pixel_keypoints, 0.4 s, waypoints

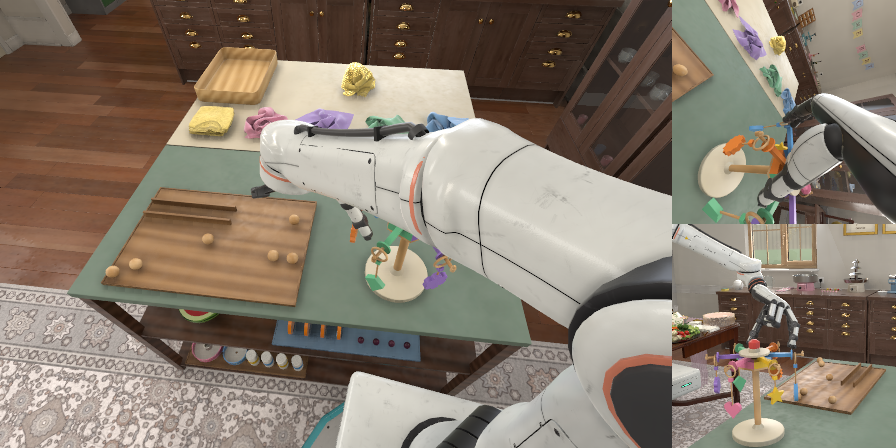R 71 -51 699, 49 56 67, 15 -81 56, 136, tips 21 -15 176, 33 146 178, 9 148 178, -14 57 93, -30 55 84. Base. Camera 1587, 0 -62 -79

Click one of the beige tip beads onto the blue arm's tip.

R467397471494492491497426472t500519501i500478501m500480500r500500500l500500500 B500500500
